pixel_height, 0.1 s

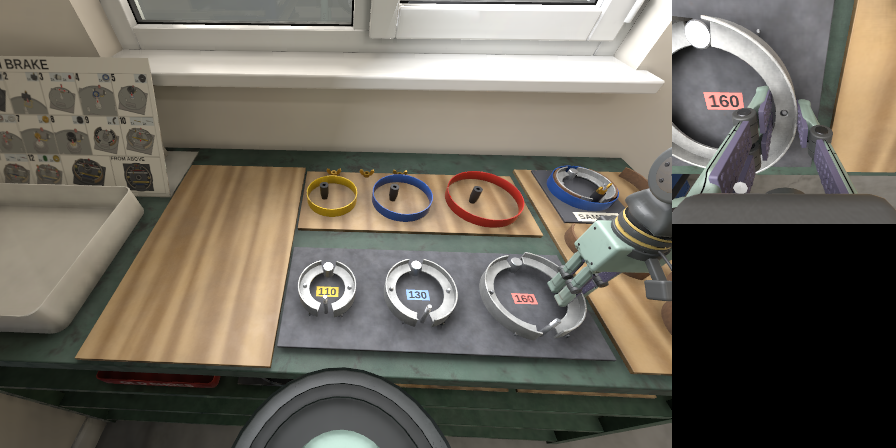R 400 442 246, 0 100 0, 100 0 -3, 22. Base. Camera 490, 0 74 67, 100 0 0

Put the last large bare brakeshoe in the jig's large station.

R569291043500500500478 B500500500
